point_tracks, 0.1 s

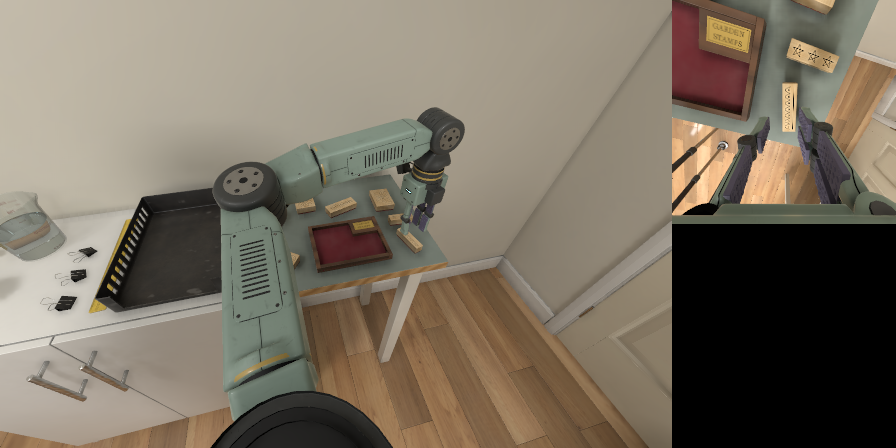R 194 1 672, 1 72 69, 88 -33 34, 37. Camera 550, 0 -72 -70
0: (422.4, 184.7, 0.588)
1: (402.9, 227.4, 0.662)
2: (420.4, 219.9, 0.681)

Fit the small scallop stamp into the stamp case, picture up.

0: (422.8, 187.0, 0.598)
1: (403.1, 228.5, 0.672)
2: (420.3, 221.1, 0.691)
